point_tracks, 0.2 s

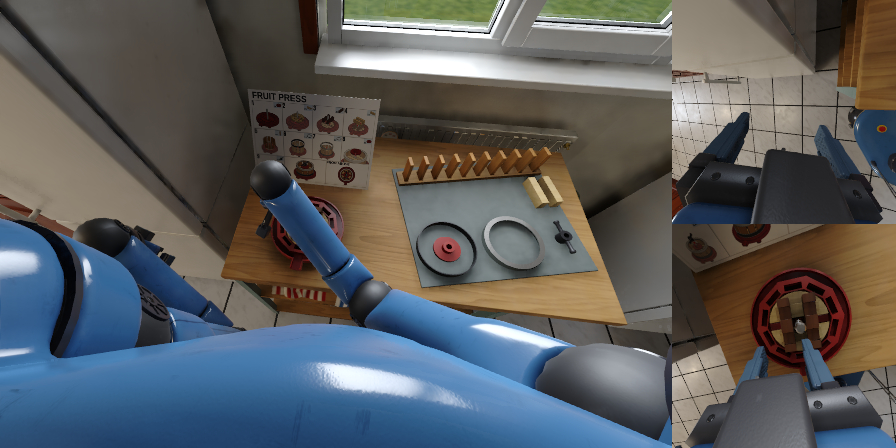R -125 -34 716, 0 22 97, 98 21 -5, 50. L -476 71 663, -30 20 93, 87 46 18, 94. Base. Camera 785, 0 -48 -88
0: (280.7, 196.7, 0.599)
1: (277.3, 208.1, 0.718)
2: (301.9, 213.4, 0.715)
10: (127.6, 245.3, 0.551)
11: (170.4, 260.6, 0.674)
12: (125.8, 240.7, 0.653)
base: (0.000, 0.000, 0.000)

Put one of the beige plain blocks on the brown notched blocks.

0: (280.7, 196.6, 0.600)
1: (277.3, 208.0, 0.718)
2: (301.9, 213.4, 0.715)
10: (127.6, 245.2, 0.552)
11: (170.4, 260.5, 0.674)
12: (125.8, 240.7, 0.653)
base: (0.000, -0.007, 0.000)
